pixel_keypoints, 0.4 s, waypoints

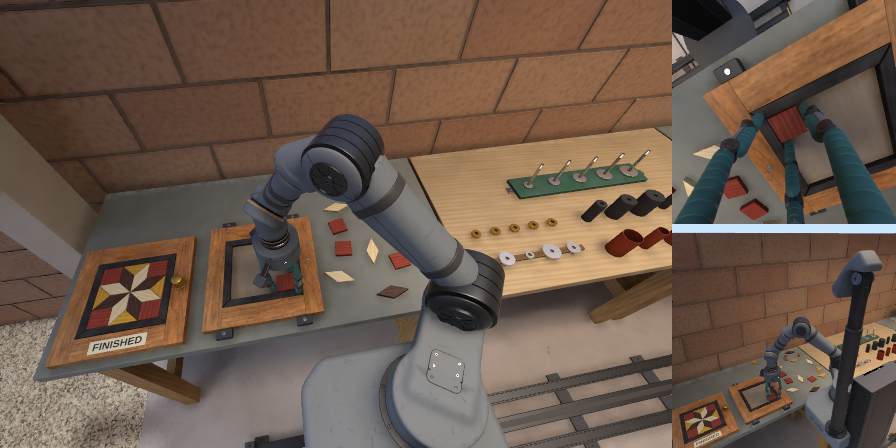R -132 153 810, 0 62 78, -90 34 -27, 66. Base. Head -10 52. Camera 768, 0 -62 -79

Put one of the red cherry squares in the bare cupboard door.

R445544489468570492435591489 B500500500 E499500
